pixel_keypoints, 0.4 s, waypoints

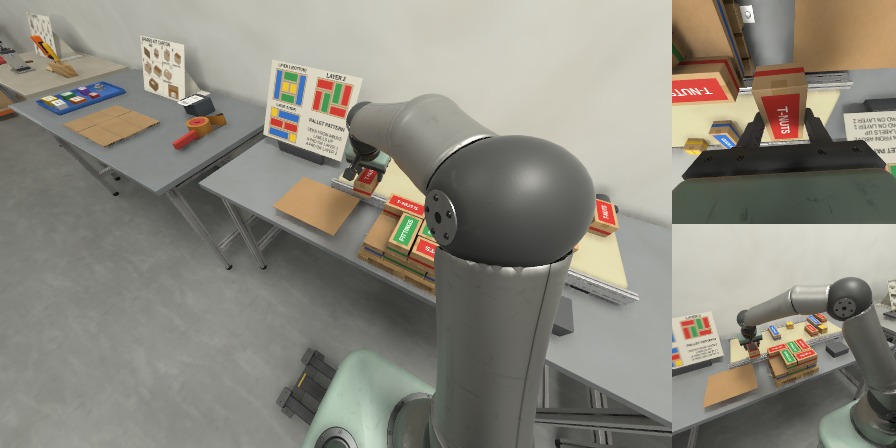R 103 -151 678, 19 28 94, -89 -37 29, 55. Base. Camera 550, 0 -63 -78

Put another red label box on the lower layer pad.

R546440306558478337535464342 B500500500
